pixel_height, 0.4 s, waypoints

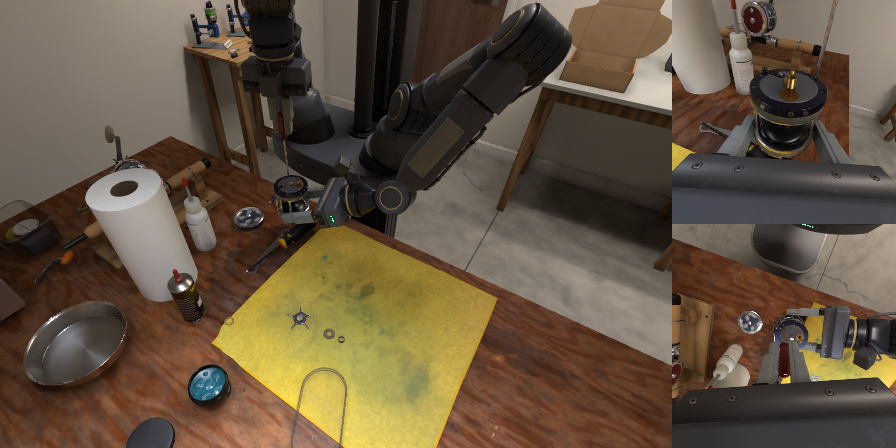R -101 352 640, 1 100 0, 98 -1 -20, 11. L -89 522 606, -91 34 25, 27 1 96, 69. Base. Camera 594, 0 69 73, 100 0 0

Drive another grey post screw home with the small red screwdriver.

R284127239500613500489 L294205073501500501490 B500500500
